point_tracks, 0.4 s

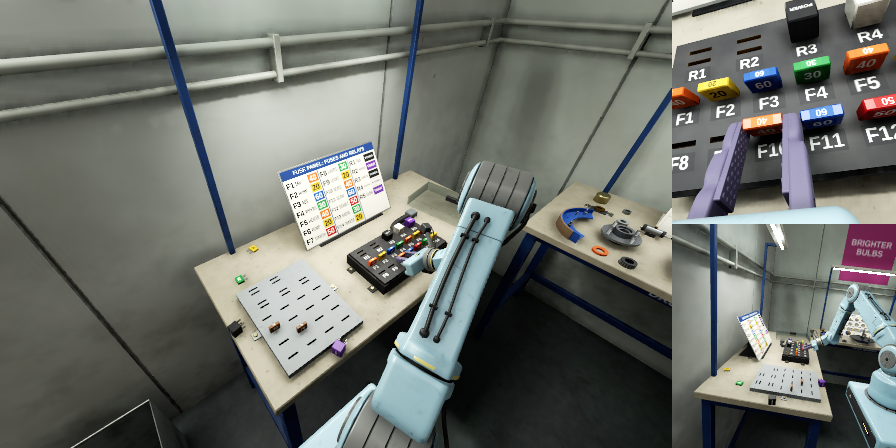R 225 98 922, -54 -4 84, 78 -38 49, 28. Base. Head -38 38. Camera 713, 0 -78 -62
0: (437.8, 259.3, 0.821)
1: (401.0, 257.3, 0.910)
2: (411.0, 250.7, 0.933)
base: (0.000, 0.000, 0.000)
head: (-0.670, 0.670)

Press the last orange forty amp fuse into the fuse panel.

0: (436.1, 260.5, 0.827)
1: (403.0, 257.7, 0.924)
2: (407.2, 254.9, 0.933)
